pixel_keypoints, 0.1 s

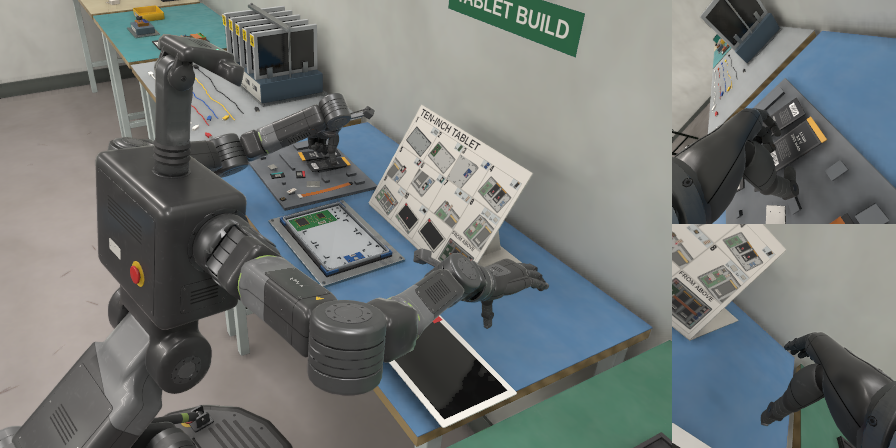R 326 146 1196, 36 65 66, 72 -65 24, 96, tips 15 -12 123, 21 106 124, 4 106 125, -13 107 122, -28 104 102. L -21 -185 1814, 1 83 55, 32 52 -79, 34, tips 15 -13 110, 15 -81 111, 6 -44 74, -10 -40 66, -21 -39 59. Base. Camera 878, 1 -84 -55

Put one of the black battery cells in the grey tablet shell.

R658555500t500500500 L491345500495408502490398499t500499500i500500500m500500500r500500500l500500500
